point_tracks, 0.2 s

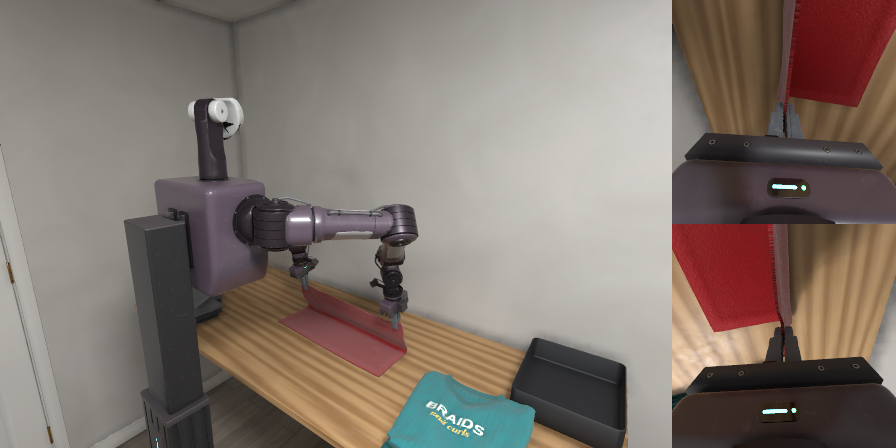R 216 361 1248, 15 91 38, 67 -38 64, 3. L -136 282 1572, 15 91 38, -67 37 -65, 3. Base. Camera 779, 0 -97 -24
0: (392.5, 295.7, 1.202)
1: (393.5, 325.3, 1.241)
2: (397.0, 321.8, 1.255)
10: (300.1, 262.2, 1.527)
11: (303.1, 286.6, 1.565)
12: (306.8, 284.1, 1.579)
base: (0.000, 0.000, 0.000)

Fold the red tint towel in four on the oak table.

0: (389.1, 299.2, 1.189)
1: (391.2, 328.3, 1.230)
2: (394.4, 324.8, 1.243)
10: (297.0, 264.6, 1.514)
11: (301.0, 288.5, 1.557)
12: (304.3, 286.1, 1.570)
